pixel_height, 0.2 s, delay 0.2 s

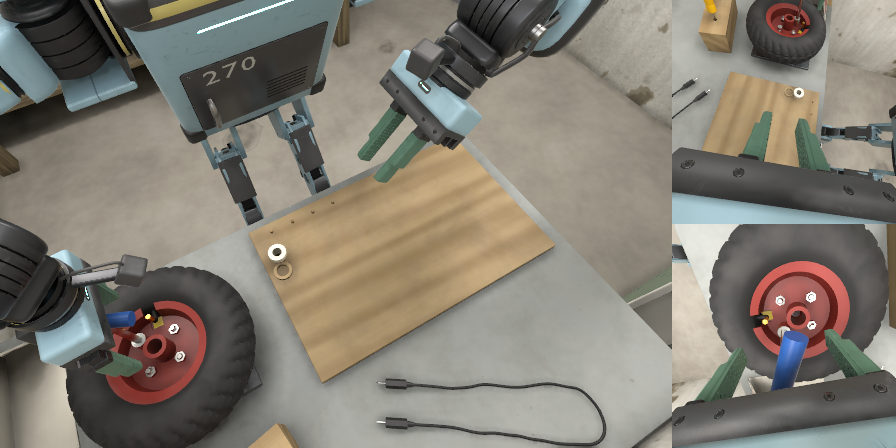R -296 483 120, 0 100 0, 52 0 -85, 96. L 39 387 305, -59 74 -33, -49 0 87, 30. Base. Camera 620, -3 87 49, 100 3 0

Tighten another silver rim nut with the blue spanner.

R116329138499393500500 L376161234
